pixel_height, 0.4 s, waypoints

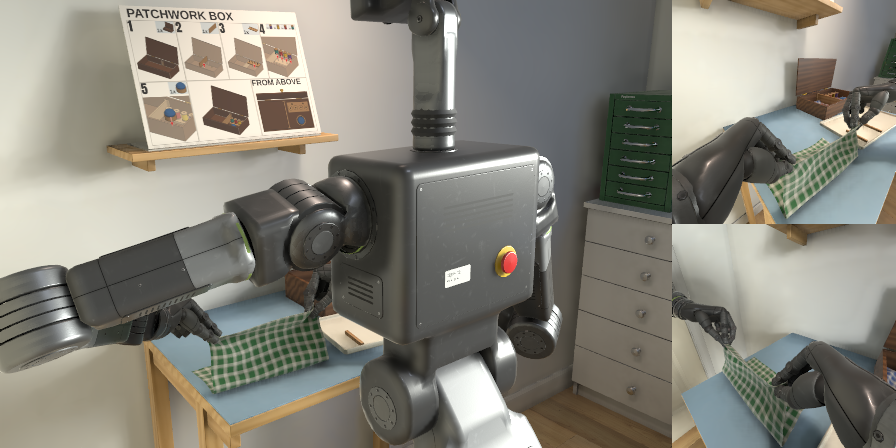R -59 489 1148, -51 75 -42, -81 -25 54, 0, tips 14 40 125, 25 48 125, 5 48 126, -10 43 56, -22 42 51. L -240 489 1039, 58 73 36, 25 26 -93, 0, tips 12 -40 125, 23 -45 124, 2 -48 125, -10 -43 56, -22 -42 51. Base. Camera 604, 0 26 97, 100 2 0

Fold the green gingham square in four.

R314316104504499503500t502520493i497493497m500490495r500500500l500500500 L216341104504500503500t505479492i498506497m503509495r499500501l500500500 B500500500
